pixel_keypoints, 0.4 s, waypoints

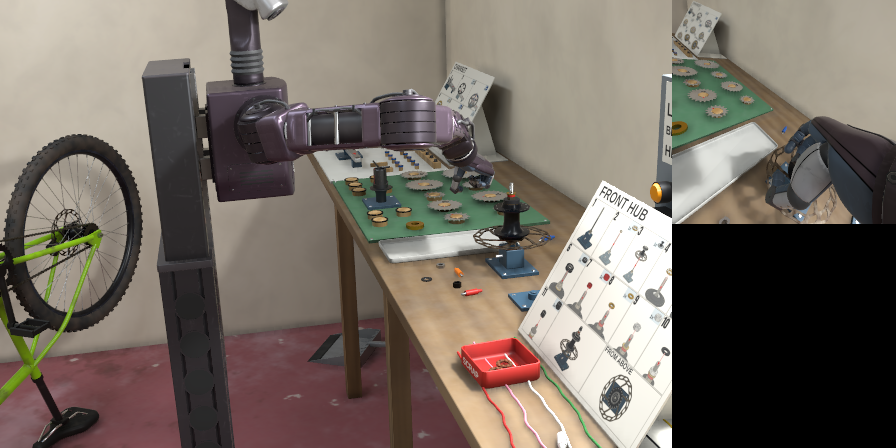R 274 -70 1813, -10 79 60, 86 -24 45, 16, tips 14 19 91, 14 60 92, 6 37 62, -8 34 55, -18 32 50. Base. Camera 673, -6 -95 -30

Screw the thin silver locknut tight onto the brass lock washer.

R608452535595530525611524526t501499500i500500500m500500500r500500500l500500500 B500500500
